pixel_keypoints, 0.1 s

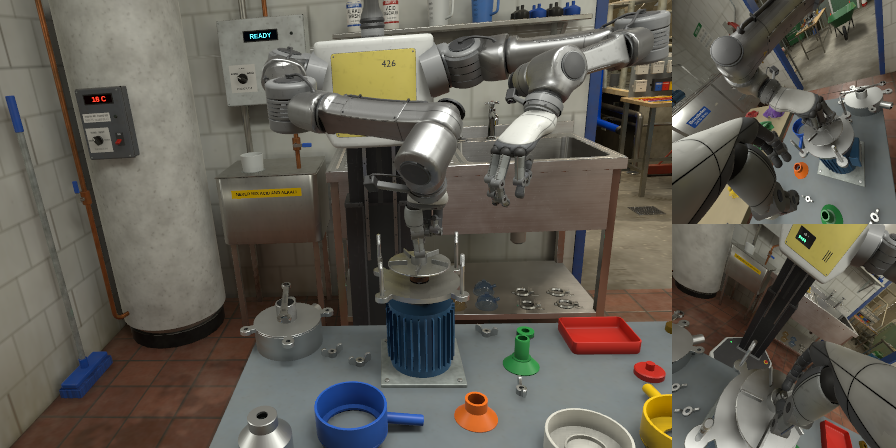R 156 53 920, 7 94 33, 22 -33 92, 6, tips 17 37 122, 18 68 124, 7 49 68, -11 47 60. L 313 -53 889, 7 94 33, 77 -26 59, 40, tips 14 -22 134, 26 -78 135, 7 -79 135, -11 -43 71. Base. Camera 602, -7 -94 -32

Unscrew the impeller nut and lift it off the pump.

R582448501581546498584536503t500498500i500500500m500499501r499499500 L675354500682449502661460498t500500500i500500500m500500500r500500499 B500500500
